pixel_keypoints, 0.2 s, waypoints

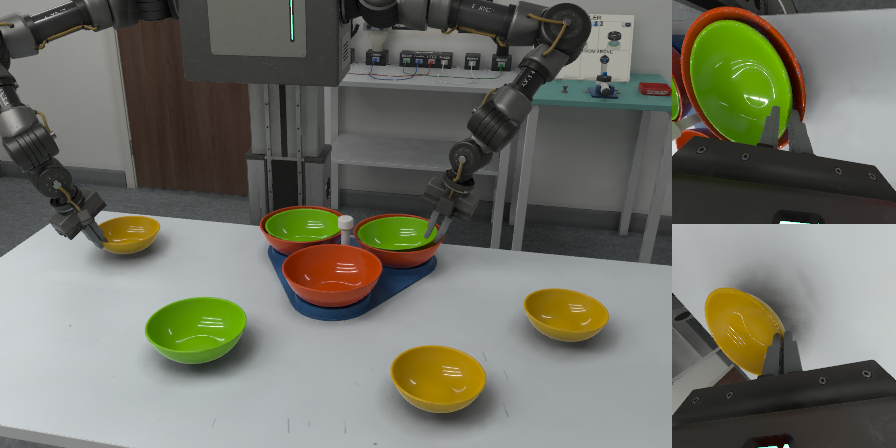R -542 40 1557, 26 66 70, -54 70 -46, 3. L 217 24 1507, -30 81 51, 87 45 -20, 13. Base. Camera 739, 0 -91 -42

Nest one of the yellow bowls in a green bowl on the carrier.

R236453492266504492262511494 L621432491606506491592496491 B500500500
